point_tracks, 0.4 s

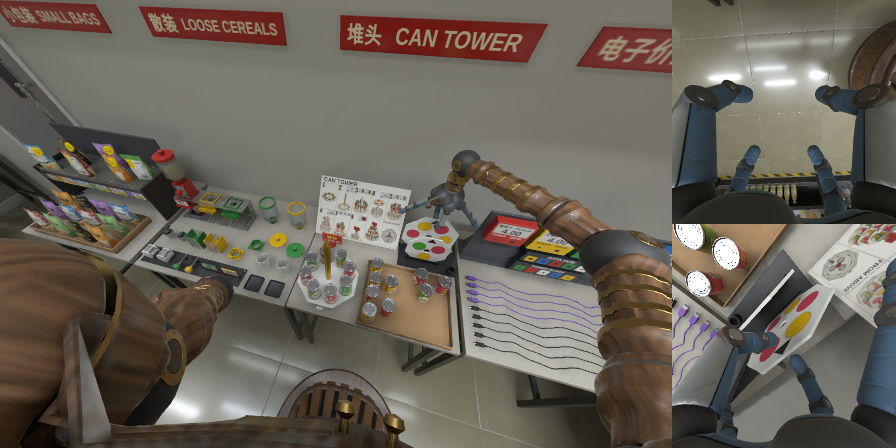R 422 -14 940, 0 65 76, 26 -73 63, 32, tips 0 -26 178, 146 0 158, 0 25 179, -146 0 158. L -750 477 785, 0 65 76, 89 -35 29, 120, tips 0 70 179, 69 0 179, 0 -69 179, -69 0 179. Base. Camera 934, 0 -65 -76
0: (446.1, 198.6, 0.849)
1: (435.6, 224.1, 0.924)
2: (435.4, 215.2, 0.956)
3: (0.000, -0.026, 0.178)
4: (0.146, 0.000, 0.158)
5: (0.000, 0.025, 0.179)
6: (-0.146, 0.000, 0.158)
10: (92.6, 352.0, 0.693)
11: (143.7, 349.1, 0.805)
12: (96.9, 369.9, 0.764)
13: (0.000, 0.070, 0.179)
14: (0.069, 0.000, 0.179)
15: (0.000, -0.069, 0.179)
16: (-0.069, 0.000, 0.179)
base: (0.000, 0.000, 0.000)

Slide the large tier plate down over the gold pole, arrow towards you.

0: (446.1, 198.6, 0.849)
1: (435.6, 222.9, 0.928)
2: (435.4, 216.3, 0.952)
3: (0.000, -0.019, 0.179)
4: (0.146, 0.000, 0.157)
5: (0.000, 0.018, 0.179)
10: (92.6, 352.0, 0.693)
11: (143.8, 349.0, 0.805)
12: (96.8, 369.9, 0.764)
14: (0.070, 0.000, 0.179)
15: (0.000, -0.070, 0.179)
16: (-0.070, 0.000, 0.179)
